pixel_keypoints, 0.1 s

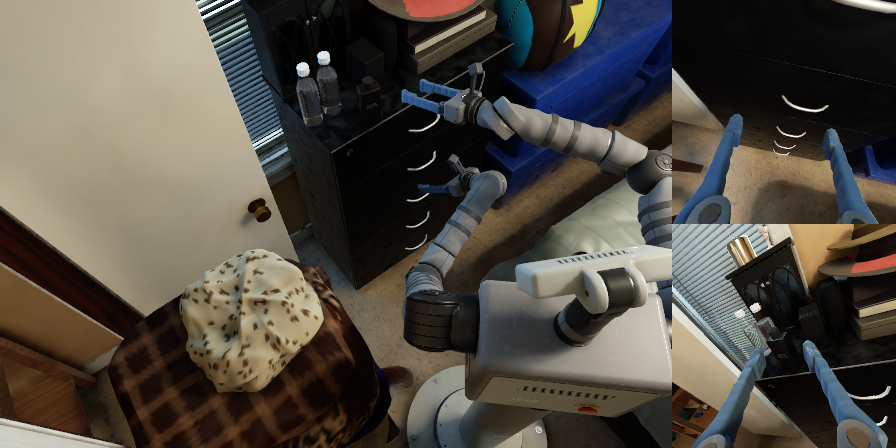R 208 -342 1249, -71 -40 58, 70 -50 51, 60. L 337 -153 1601, -40 -18 90, 79 -57 24, 124. Camera 2172, -11 -50 -86

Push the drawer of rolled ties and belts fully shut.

R619320498565314492592291505 L623435500616412500584447500
